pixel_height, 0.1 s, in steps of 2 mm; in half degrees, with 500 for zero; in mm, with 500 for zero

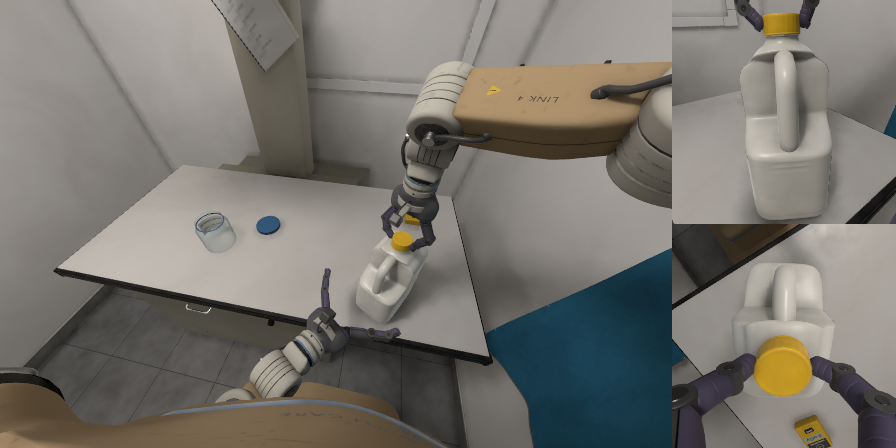R 151 400 328, 0 100 1, -74 0 67, 39, tips 0 -29 145, 0 27 146. L 61 493 236, 69 14 71, 72 0 -70, 126, tips 0 101 127, 0 -103 128. Camera 1472, 0 73 69, 100 0 0

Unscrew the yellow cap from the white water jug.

R401238537500500501485t500534484i500452472 L361295490t500500500i500500500
